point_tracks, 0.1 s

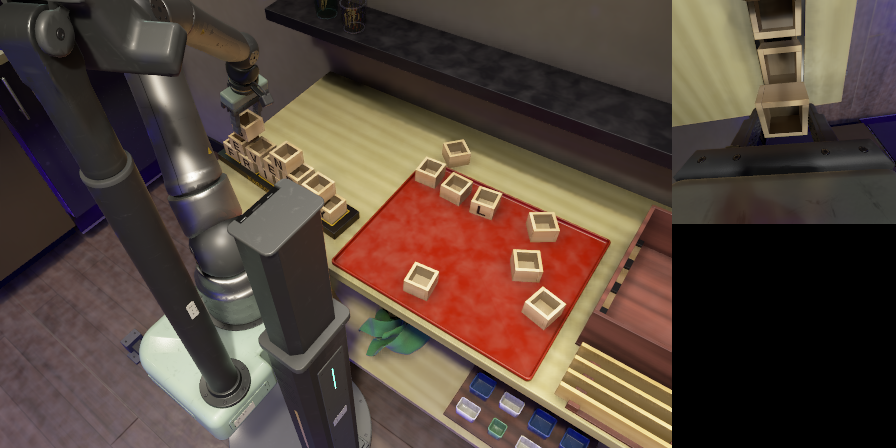R -224 -258 1347, -8 53 85, -68 59 -43, 56. Base. Camera 1795, -7 -64 -76
0: (243.1, 85.1, 1.245)
1: (257.4, 113.1, 1.364)
2: (234.5, 128.4, 1.330)
base: (0.000, 0.000, 0.000)

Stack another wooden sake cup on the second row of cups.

0: (244.3, 92.2, 1.259)
1: (256.9, 120.2, 1.375)
2: (237.2, 133.5, 1.346)
